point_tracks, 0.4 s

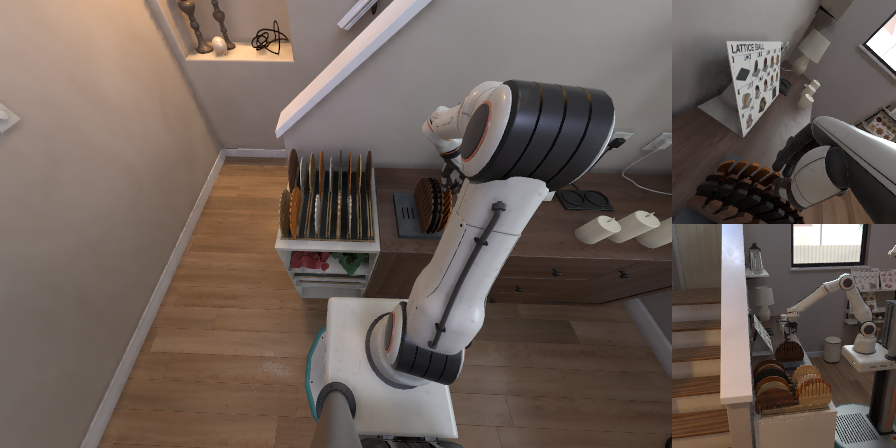R 422 -133 827, 0 55 83, 100 5 -3, 9, tips 21 51 177, 34 81 179, 9 82 178, -14 61 79, -31 60 72. Base. Camera 811, 0 -54 -84
0: (465.0, 161.6, 0.727)
1: (445.3, 186.8, 0.827)
2: (453.2, 187.1, 0.826)
3: (0.021, 0.051, 0.177)
4: (0.034, 0.081, 0.179)
5: (0.009, 0.082, 0.178)
6: (-0.014, 0.061, 0.079)
7: (-0.031, 0.060, 0.072)
base: (0.000, 0.000, 0.000)

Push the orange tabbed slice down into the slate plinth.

0: (465.7, 160.1, 0.722)
1: (445.6, 185.6, 0.822)
2: (454.0, 186.0, 0.821)
3: (0.021, 0.050, 0.177)
4: (0.034, 0.082, 0.179)
6: (-0.014, 0.062, 0.079)
